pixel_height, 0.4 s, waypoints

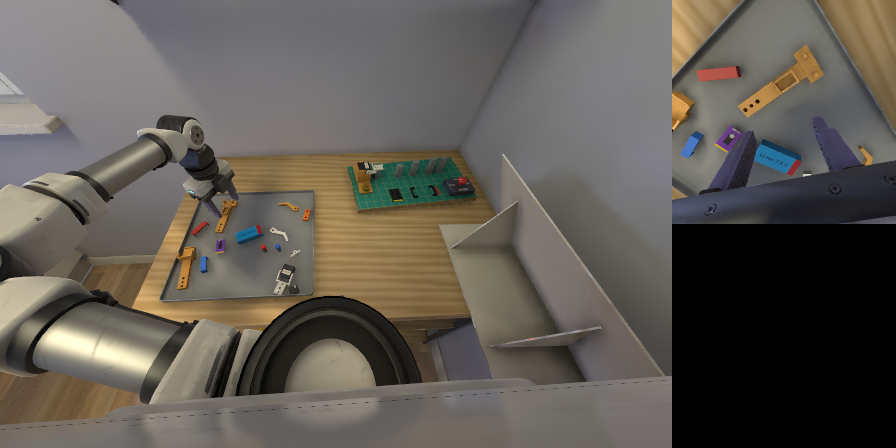R -315 488 418, 0 100 0, 40 0 92, 62. Base. Head -3 54. Camera 570, 0 81 58, 100 0 0

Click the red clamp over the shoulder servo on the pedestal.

R196219054500513500500 B500500500
